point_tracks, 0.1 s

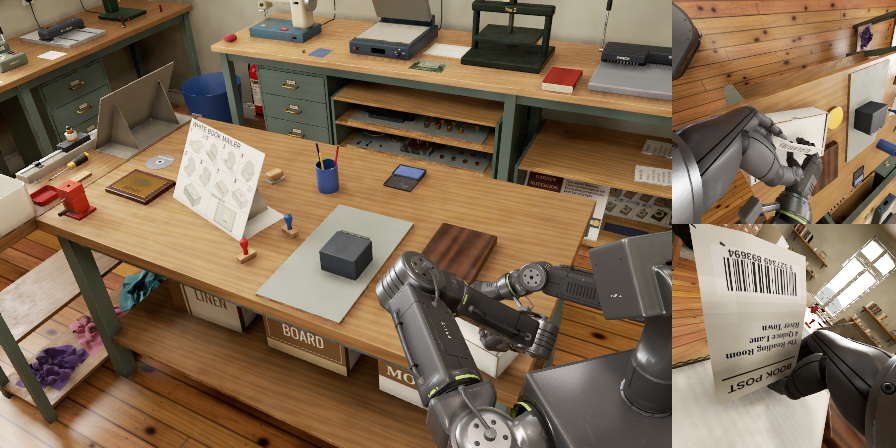R 335 226 1470, -17 75 64, -93 -33 14, 9, tips 17 28 105, 18 50 105, 4 50 105, -10 51 102, -23 52 92. L 333 210 1319, -7 -49 87, 21 -86 -47, 25, tips 12 -13 104, 13 -66 106, 5 -36 62, -9 -34 55, -18 -33 50. Base. Camera 1155, -7 -81 -58
0: (486.5, 281.1, 1.393)
1: (476.0, 316.5, 1.468)
2: (464.7, 312.4, 1.472)
3: (0.017, 0.028, 0.105)
4: (0.018, 0.050, 0.105)
5: (0.004, 0.050, 0.105)
6: (-0.010, 0.051, 0.102)
7: (-0.023, 0.052, 0.092)
10: (502.4, 354.8, 1.215)
11: (488.6, 309.7, 1.309)
12: (481.8, 325.7, 1.330)
13: (0.012, -0.013, 0.104)
14: (0.013, -0.066, 0.106)
15: (0.005, -0.036, 0.062)
16: (-0.009, -0.034, 0.055)
17: (-0.018, -0.033, 0.050)
base: (0.000, 0.000, 0.000)

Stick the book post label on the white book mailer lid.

0: (484.4, 285.2, 1.391)
1: (473.7, 320.5, 1.465)
2: (462.5, 316.4, 1.469)
3: (0.014, 0.029, 0.104)
6: (-0.010, 0.052, 0.102)
10: (502.6, 355.0, 1.215)
11: (488.9, 309.9, 1.308)
12: (482.1, 325.8, 1.330)
13: (0.012, -0.014, 0.105)
14: (0.013, -0.066, 0.105)
15: (0.005, -0.037, 0.062)
